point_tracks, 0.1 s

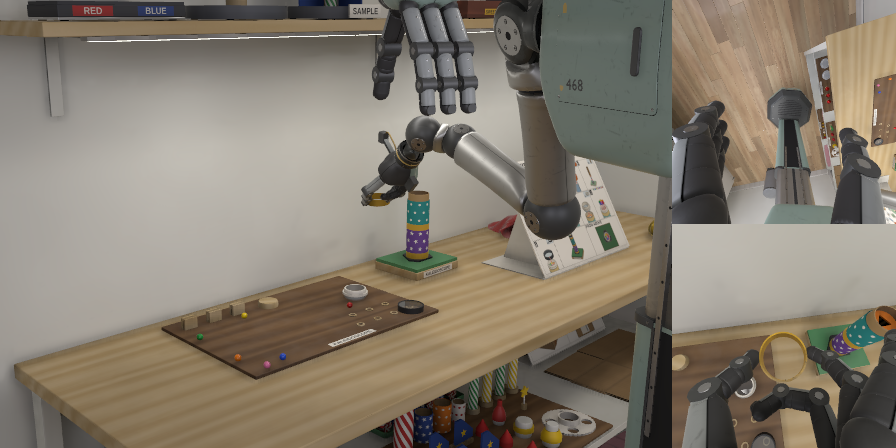R 99 -64 1875, -36 53 77, 80 -26 54, 52, tips 0 -37 145, 23 104 128, 0 33 147, -23 -22 98. L 81 -141 867, 0 97 25, -39 -23 89, 126, tips 0 76 145, 23 -74 147, 0 -74 147, -23 -74 147. Base. Camera 634, 0 -97 -25
0: (400.1, 164.8, 1.782)
1: (366.1, 198.9, 1.855)
2: (390.2, 191.5, 1.894)
3: (0.000, -0.037, 0.145)
4: (0.023, 0.104, 0.128)
5: (0.000, 0.033, 0.147)
6: (-0.023, -0.022, 0.098)
10: (414.2, -27.4, 0.837)
11: (381.1, 85.0, 0.932)
12: (446.9, 97.0, 0.802)
13: (0.000, 0.076, 0.145)
14: (0.023, -0.074, 0.147)
15: (0.000, -0.074, 0.147)
16: (-0.023, -0.074, 0.147)
base: (0.000, 0.000, 0.000)

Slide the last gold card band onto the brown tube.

0: (411.8, 156.5, 1.828)
1: (382.3, 189.7, 1.907)
2: (401.4, 183.9, 1.936)
3: (0.000, -0.035, 0.145)
5: (0.000, 0.031, 0.147)
10: (414.2, -27.2, 0.837)
11: (381.2, 85.3, 0.932)
12: (446.9, 97.1, 0.802)
